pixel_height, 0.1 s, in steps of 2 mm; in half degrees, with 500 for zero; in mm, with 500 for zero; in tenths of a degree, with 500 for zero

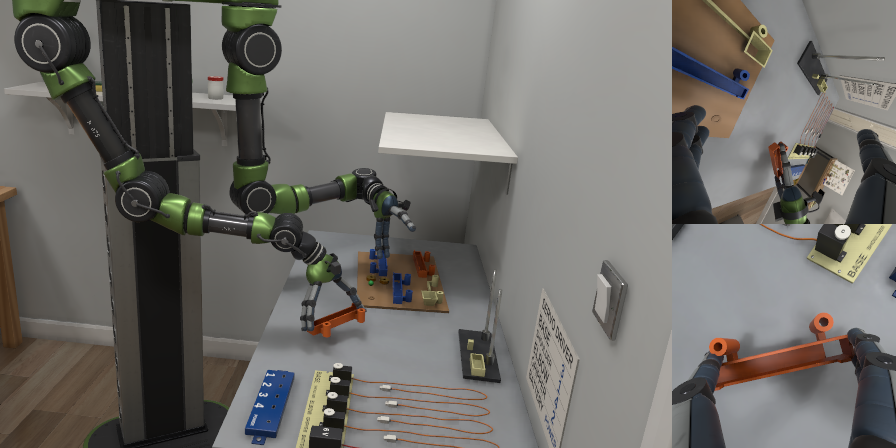R 36 694 1314, 29 88 -38, -84 5 -54, 126, tips 0 -77 144, 12 75 146, -12 79 144. L 197 583 1540, 30 71 -64, 32 -70 -63, 126, tips 0 88 138, 12 -87 138, -12 -87 138. Base. Camera 1556, 2 33 94, 100 -5 0

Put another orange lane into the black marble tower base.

R334321424498502504497t500525507i500482506m500477508 L408242479519486481500t500500500i500500500m500500500 B500500500
